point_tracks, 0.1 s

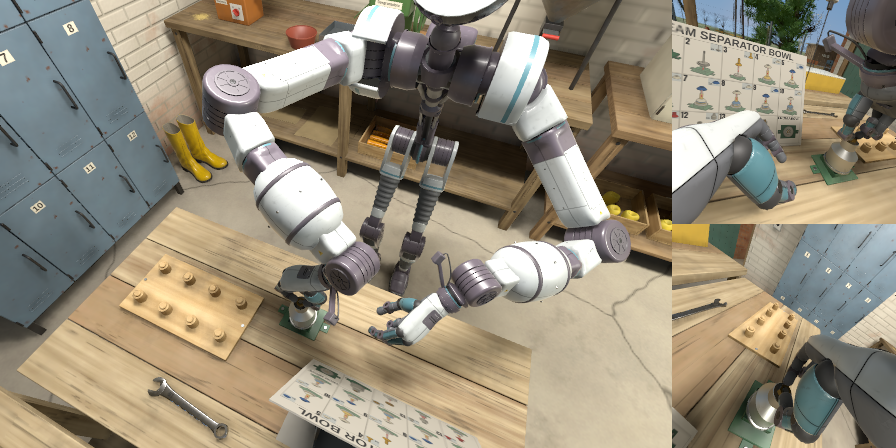R -87 197 835, -3 61 79, -91 -34 23, 4, tips 24 42 133, 26 77 135, 9 56 80. L 109 245 830, -65 19 73, 41 -72 56, 19, tips 21 -30 153, 22 -85 155, 9 -54 93. Base. Camera 899, 2 -61 -79
0: (297.8, 278.1, 0.740)
1: (305.0, 302.3, 0.833)
2: (296.8, 298.6, 0.838)
3: (0.024, 0.042, 0.133)
4: (0.026, 0.077, 0.135)
5: (0.009, 0.056, 0.080)
10: (417.8, 321.0, 0.742)
11: (380.6, 313.1, 0.841)
12: (375.3, 326.8, 0.819)
13: (0.021, -0.030, 0.153)
14: (0.022, -0.085, 0.155)
15: (0.009, -0.054, 0.093)
base: (0.000, 0.000, 0.000)

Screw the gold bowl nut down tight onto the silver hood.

0: (298.0, 278.7, 0.740)
1: (304.8, 302.2, 0.834)
2: (297.8, 299.1, 0.839)
3: (0.024, 0.045, 0.132)
4: (0.027, 0.074, 0.134)
10: (417.7, 321.1, 0.742)
11: (380.5, 313.2, 0.841)
12: (375.3, 326.9, 0.819)
